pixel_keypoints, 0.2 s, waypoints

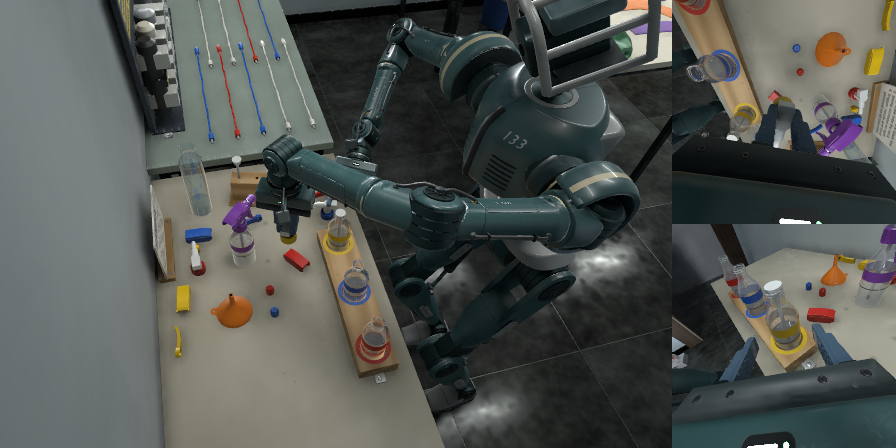R 25 -47 1299, -26 93 -27, -96 -23 13, 76. L -105 7 1088, -5 63 78, -98 -18 9, 20. Base. Camera 1087, 4 -63 -78

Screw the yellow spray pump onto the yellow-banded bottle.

R519420504526489504490476504 L438444501434503497443501504 B500500500
